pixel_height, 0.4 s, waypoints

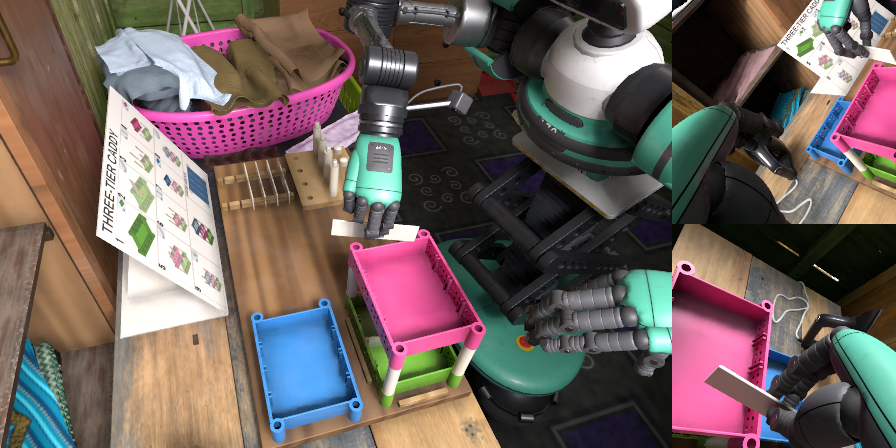R 79 485 469, -5 100 5, -5 4 -100, 0, tips 15 39 124, 24 52 126, 6 53 125, -10 42 56, -22 42 51. L 267 392 232, -24 97 8, 92 25 -31, 96, tips 15 12 123, 21 -106 124, 4 -106 125, -12 -107 122, -28 -104 102. Base. Camera 752, 3 72 70, 100 -4 0

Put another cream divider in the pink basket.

R423269260502469500501t501512496i498493497m500495498r500499501l500500500 L591339360500500500500 B500500500
